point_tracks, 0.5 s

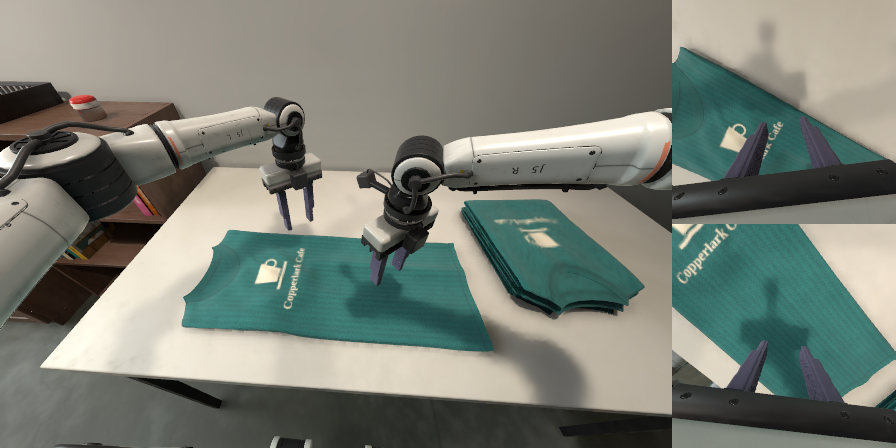R 110 101 483, 1 68 73, 83 -41 38, 52. L -99 -10 598, 0 74 67, 83 -37 42, 52. Base. Camera 506, 0 -71 -70
0: (396.7, 233.6, 0.395)
1: (373.2, 278.3, 0.469)
2: (398.0, 261.8, 0.496)
10: (292.4, 179.9, 0.518)
11: (309.9, 214.3, 0.613)
12: (285.5, 224.1, 0.583)
base: (0.000, 0.000, 0.000)

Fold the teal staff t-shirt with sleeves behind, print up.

0: (355.4, 262.2, 0.362)
1: (334.1, 299.3, 0.445)
2: (368.4, 290.7, 0.457)
10: (322.9, 186.8, 0.513)
11: (337.8, 223.2, 0.600)
12: (311.1, 227.9, 0.586)
